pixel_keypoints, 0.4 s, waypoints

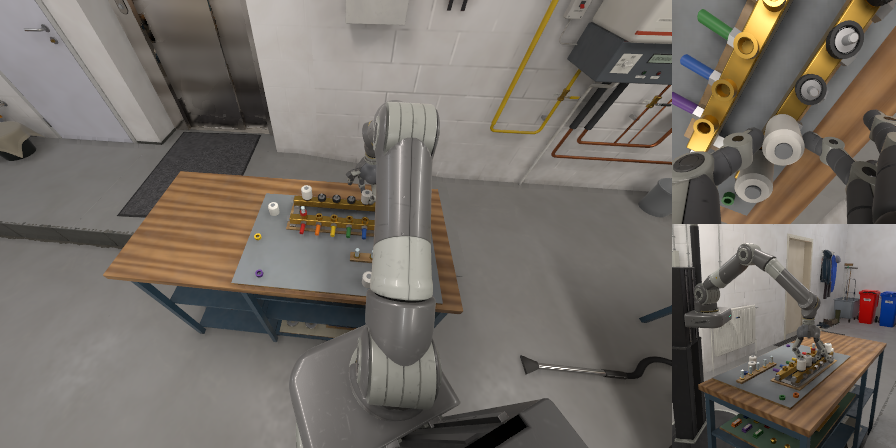R 126 -120 1052, -2 61 79, -41 -73 55, 42, tips 0 -35 176, 30 95 176, 0 30 178, -30 107 171. Base. Head -22 51. Camera 861, 0 -63 -77

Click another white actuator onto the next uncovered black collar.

R534421501534464497525446504t500494500i500520488m500508500r500514489 B500500500
